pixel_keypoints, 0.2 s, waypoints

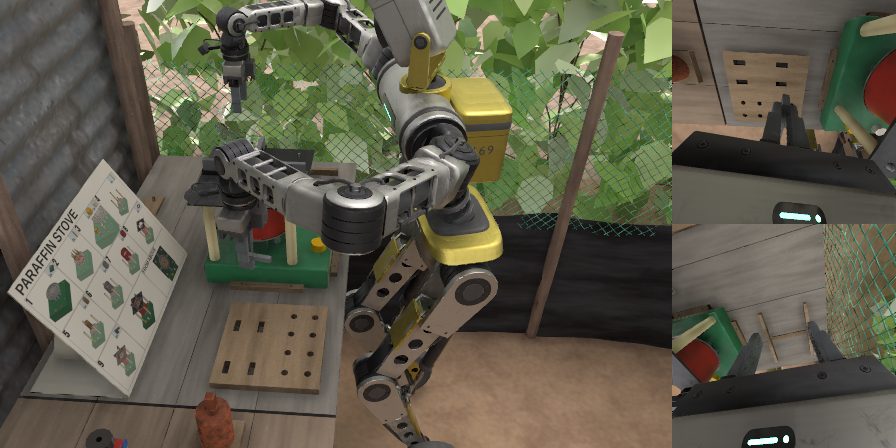R -248 -316 1591, 0 79 61, 8 -61 79, 64. L -173 56 1173, -1 80 60, 24 -58 78, 9. Base. Camera 947, 0 -80 -60

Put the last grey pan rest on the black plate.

R400250500 L402431505408503504409514507
